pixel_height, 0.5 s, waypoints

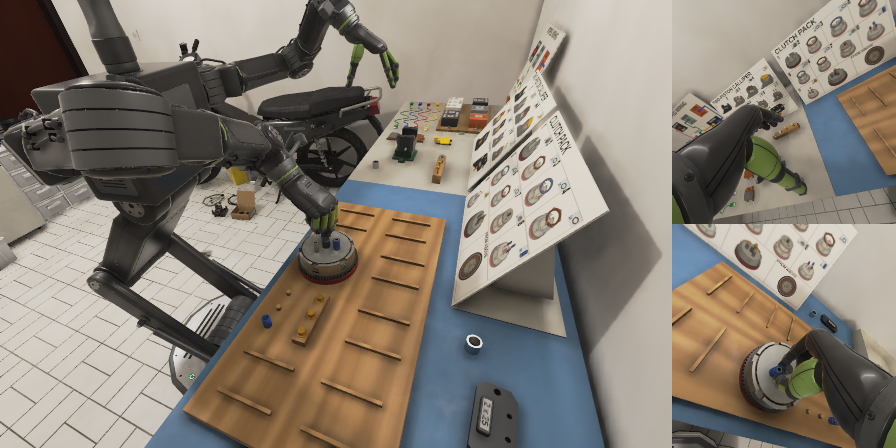R -56 414 528, 1 100 0, 89 -1 -46, 3, tips 16 33 124, 16 58 126, 6 45 63, -10 43 56, -22 42 51. L 80 189 864, 0 100 0, -97 0 24, 96, tips 15 12 123, 21 -106 124, 4 -106 125, -13 -107 122, -28 -104 102. Base. Camera 505, -4 60 80, 100 7 0

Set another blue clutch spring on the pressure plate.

R322230089500500500501t500498500i500501500m500499500r500499500l500500500 L370082317500500500500 B500500500
